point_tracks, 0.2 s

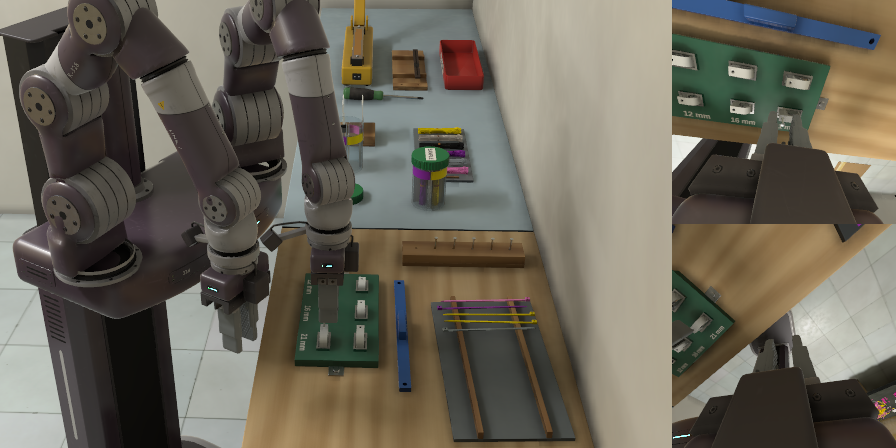R -136 159 1353, 1 87 49, -54 42 -73, 24. L -11 134 1495, 0 88 47, -4 47 -88, 20. Base. Camera 920, 0 -87 -49
0: (233.7, 263.6, 1.294)
1: (248.4, 327.6, 1.369)
2: (229.3, 343.5, 1.337)
10: (327.6, 241.6, 1.439)
11: (327.1, 315.7, 1.477)
12: (328.4, 301.8, 1.513)
base: (0.000, 0.000, 0.000)

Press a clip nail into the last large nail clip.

0: (233.5, 263.5, 1.294)
1: (248.4, 327.5, 1.369)
2: (229.2, 343.4, 1.337)
10: (334.2, 231.9, 1.445)
11: (333.5, 305.9, 1.484)
12: (334.6, 292.3, 1.519)
